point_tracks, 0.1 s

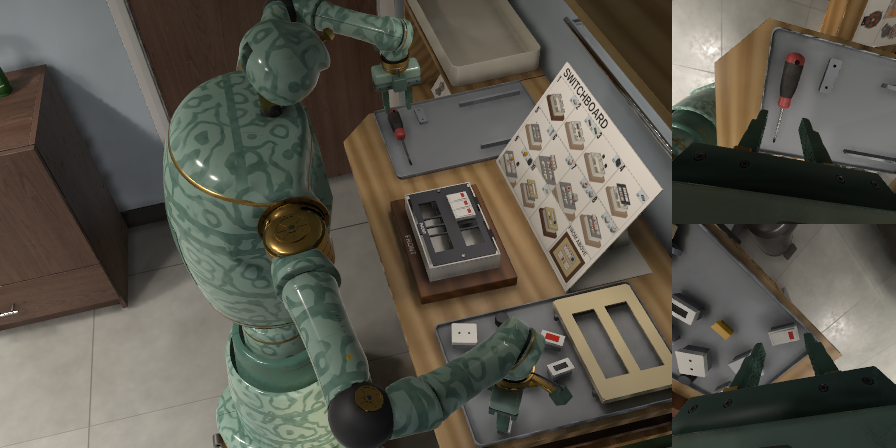R 302 328 1251, 11 66 74, -36 72 -59, 55. L 156 -297 1778, 11 66 74, 98 -21 4, 44. Base. Camera 1242, -11 -67 -74
0: (510.1, 373.8, 1.163)
1: (509.9, 389.9, 1.273)
2: (500.7, 426.8, 1.229)
10: (394.5, 65.6, 1.690)
11: (409.2, 102.4, 1.780)
12: (384.5, 107.7, 1.777)
base: (0.000, 0.000, 0.000)

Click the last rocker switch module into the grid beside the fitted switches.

0: (510.2, 375.2, 1.166)
1: (509.9, 391.2, 1.277)
2: (500.8, 428.0, 1.233)
10: (394.5, 65.6, 1.690)
11: (409.3, 102.4, 1.780)
12: (384.5, 107.7, 1.777)
